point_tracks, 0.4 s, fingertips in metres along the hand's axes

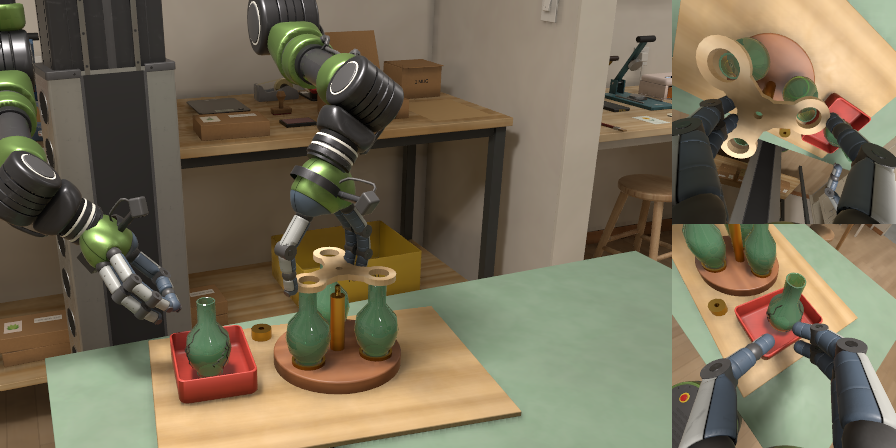R -229 108 1027, 69 71 -12, -26 9 -96, 20, tips 0 -19 145, 12 18 147, -12 18 147. L -17 63 1003, 0 93 36, -74 24 -63, 94, tips 0 54 145, 12 -57 147, -12 -57 146. Base. Camera 561, 1 -94 -35
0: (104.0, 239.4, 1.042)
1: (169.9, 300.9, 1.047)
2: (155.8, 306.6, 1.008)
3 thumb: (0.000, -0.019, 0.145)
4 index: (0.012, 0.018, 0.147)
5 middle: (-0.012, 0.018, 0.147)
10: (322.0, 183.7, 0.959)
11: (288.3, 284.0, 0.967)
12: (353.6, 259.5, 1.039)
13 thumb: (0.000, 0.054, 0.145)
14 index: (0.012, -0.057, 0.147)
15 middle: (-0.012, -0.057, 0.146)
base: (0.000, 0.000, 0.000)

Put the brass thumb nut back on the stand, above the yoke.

0: (104.0, 239.3, 1.042)
1: (169.9, 300.9, 1.047)
2: (155.7, 306.6, 1.008)
10: (320.8, 187.2, 0.962)
11: (291.7, 285.6, 0.974)
12: (348.5, 264.1, 1.036)
13 thumb: (0.000, 0.007, 0.136)
14 index: (0.012, -0.018, 0.144)
15 middle: (-0.012, -0.018, 0.142)
